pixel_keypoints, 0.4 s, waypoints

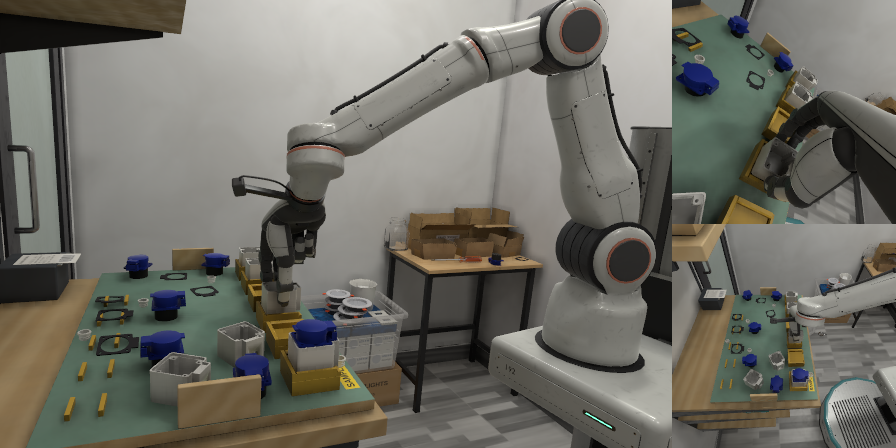R -107 119 871, -5 98 19, -32 -20 93, 52, tips 21 27 177, 34 100 178, 9 101 178, -14 60 79, -31 60 72. Base. Camera 380, 5 -98 -19

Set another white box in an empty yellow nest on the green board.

R444507502446611499438590505t500498500i500503500m500503500r500499500l501500500
